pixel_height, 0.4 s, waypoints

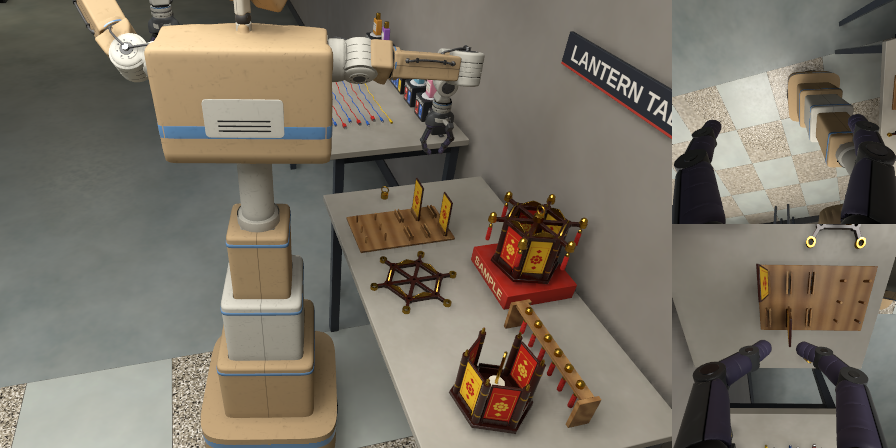R 352 913 1574, 0 100 0, -98 0 -21, 25, tips 0 -21 146, 0 20 147. L -500 659 1635, 0 100 0, 100 0 3, 126, tips 0 75 146, 0 -74 147. Base. Camera 1231, 1 62 79, 100 -2 0

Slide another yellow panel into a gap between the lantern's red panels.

R434149318500500500501i500500500 L169063572500500500500 B523515525
